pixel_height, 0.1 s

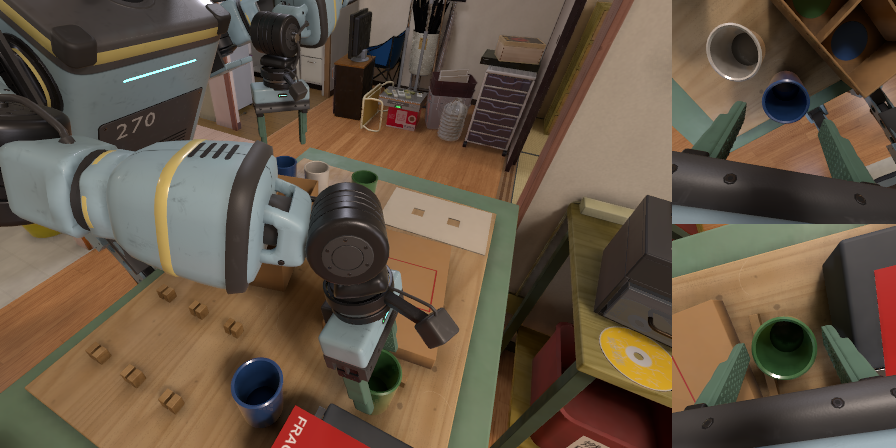R 66 398 198, 23 97 -12, -45 0 -89, 74. L -104 339 692, 0 100 0, -95 1 -32, 74. Base. Camera 477, 2 64 77, 100 -4 0

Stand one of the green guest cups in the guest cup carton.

R376370080500500500481 L283139138 B500500500
